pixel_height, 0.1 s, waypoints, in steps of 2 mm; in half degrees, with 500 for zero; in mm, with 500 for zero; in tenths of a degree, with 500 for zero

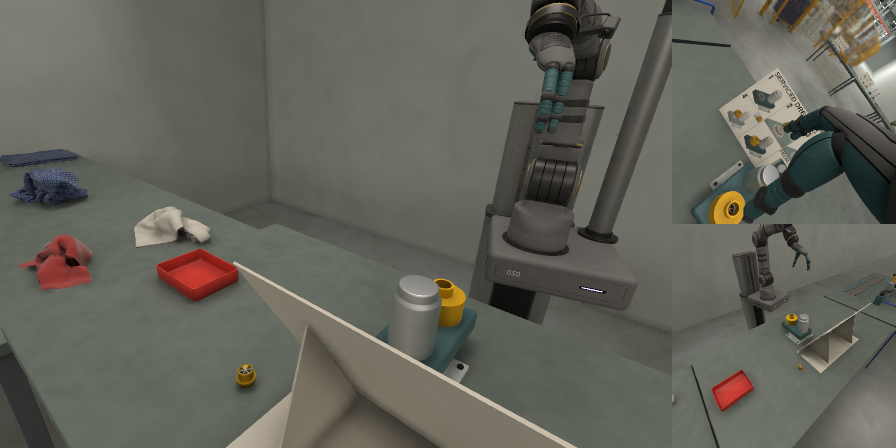R 288 47 504, 0 100 0, -39 0 -92, 81, tips 13 -10 103, 18 89 104, 3 90 105. Base. Camera 1308, 1 38 92, 100 -3 0

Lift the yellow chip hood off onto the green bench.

R544119631 B499497502
